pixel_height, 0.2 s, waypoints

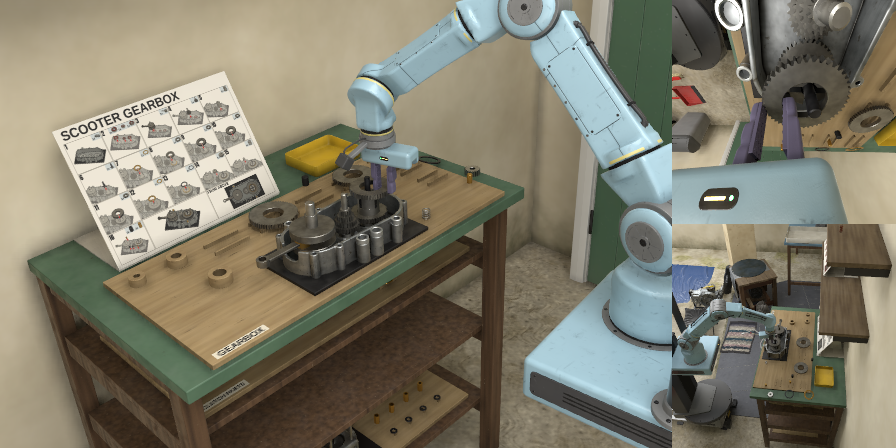R 31 721 1399, 0 100 0, -85 0 53, 20. Camera 847, -4 50 87, 100 8 0

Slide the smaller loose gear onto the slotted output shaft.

R378183125500500500490
